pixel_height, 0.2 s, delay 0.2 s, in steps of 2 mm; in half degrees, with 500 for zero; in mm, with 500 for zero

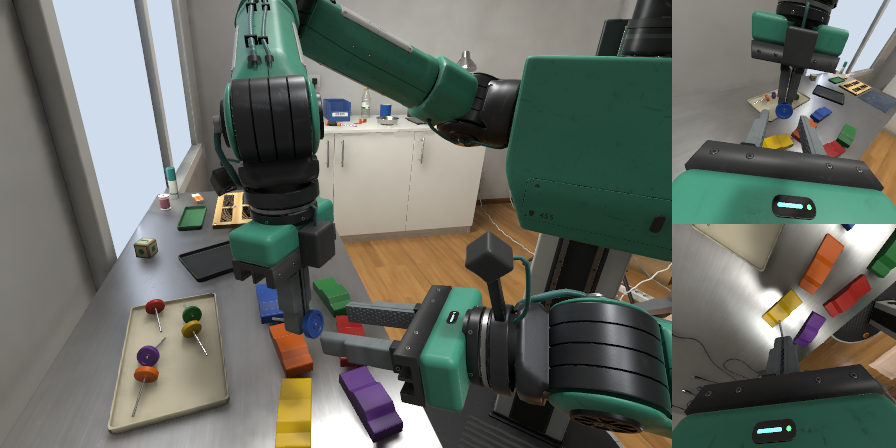R -37 263 334, 8 100 -4, 48 -1 88, 2. L 15 251 305, -85 25 46, 47 0 88, 44. Camera 1238, 1 41 91, 100 -2 0

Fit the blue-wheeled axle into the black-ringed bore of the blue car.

R296317487500500500498 L338326492
